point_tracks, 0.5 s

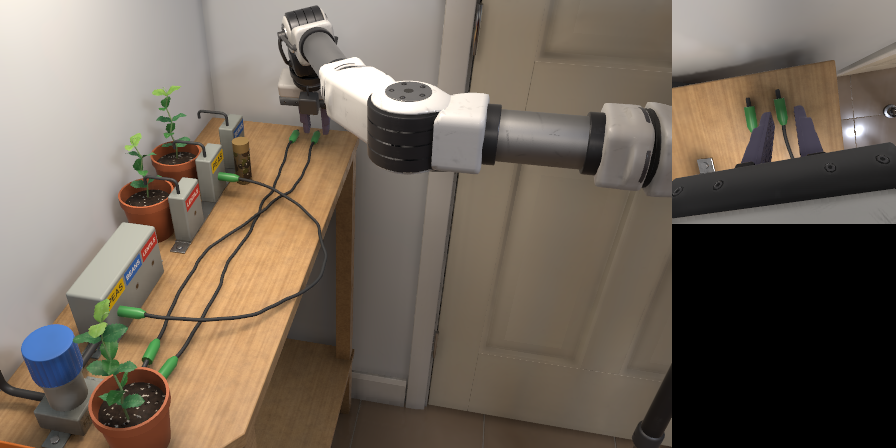R -36 -183 1214, 5 55 83, 99 9 -12, 25. Camera 626, 0 -80 -60
0: (310.3, 77.5, 1.114)
1: (303.7, 124.1, 1.216)
2: (327.3, 125.9, 1.211)

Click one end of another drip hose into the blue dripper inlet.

0: (307.6, 89.2, 1.130)
1: (302.2, 133.5, 1.233)
2: (325.4, 135.4, 1.227)
